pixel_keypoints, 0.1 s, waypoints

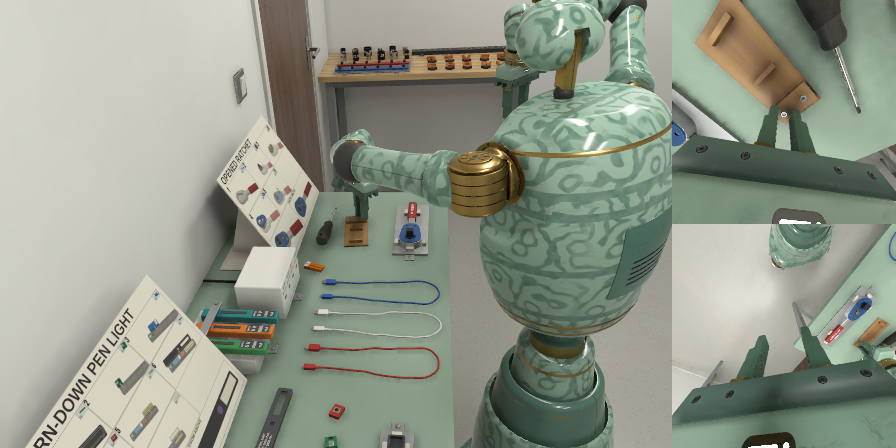R 446 -283 1468, 8 85 52, -80 37 -48, 46. L 73 -30 1671, 8 85 52, -52 -41 75, 17. Base. Camera 875, -8 -85 -52

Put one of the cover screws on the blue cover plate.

R680259500684325500667335500 L522427500523481496526485504 B500500500
